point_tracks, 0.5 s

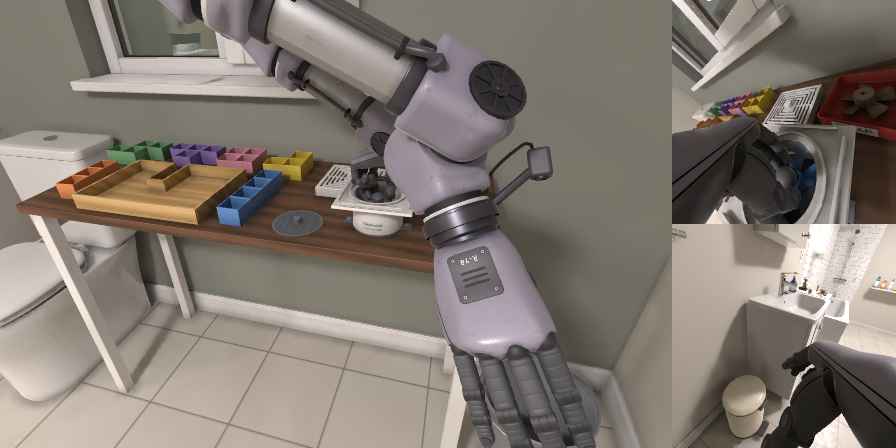R 180 133 338, 46 78 41, -11 51 -85, 96, tips 15 -12 123, 26 105 124, 5 106 125, -16 106 122, -40 102 103. L 91 -58 798, 5 86 51, 52 41 -75, 31, tips 15 -23 124, 23 -70 125, 5 -69 125, -11 -40 66, -27 -38 60. Base. Camera 427, -3 -86 -51
0: (500.5, 274.5, 0.289)
1: (519.7, 325.4, 0.388)
2: (566.4, 439.2, 0.289)
3: (0.015, -0.012, 0.123)
4: (0.026, 0.105, 0.124)
5: (0.005, 0.106, 0.125)
6: (-0.016, 0.106, 0.122)
7: (-0.040, 0.102, 0.103)
10: (379.3, 139.2, 0.737)
11: (386.4, 199.8, 0.779)
12: (371.4, 190.9, 0.817)
13: (0.015, -0.023, 0.124)
14: (0.023, -0.070, 0.125)
15: (0.005, -0.069, 0.125)
16: (-0.011, -0.040, 0.066)
17: (-0.027, -0.038, 0.060)
base: (0.000, 0.000, 0.000)

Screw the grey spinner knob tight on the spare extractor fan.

0: (499.7, 274.6, 0.289)
1: (518.9, 325.4, 0.388)
2: (565.4, 439.2, 0.289)
10: (379.6, 139.5, 0.736)
11: (385.4, 199.7, 0.781)
12: (370.5, 191.7, 0.815)
13: (0.015, -0.026, 0.124)
14: (0.023, -0.067, 0.125)
15: (0.005, -0.067, 0.125)
16: (-0.011, -0.040, 0.065)
17: (-0.027, -0.038, 0.059)
